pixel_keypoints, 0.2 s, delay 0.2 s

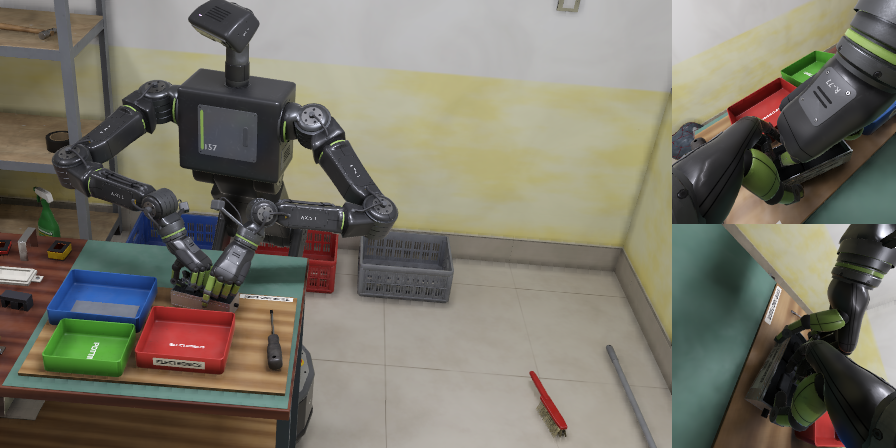R -345 161 1884, -21 93 30, 95 27 -18, 17, tips 17 24 106, 17 69 107, 6 44 74, -10 40 66, -21 39 60. L -289 162 1869, -38 75 55, 29 -47 84, 48, tips 15 -4 124, 15 -90 125, 6 -44 74, -10 -40 66, -21 -39 60. Base. Camera 1165, 7 -86 -51

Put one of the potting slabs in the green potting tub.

R363531501349598501361604501t501505500i500496500m500500500r500500500l500500500 L393546500382590498372611502t500494500i500505500m500501500r500500500l501500500 B500500500
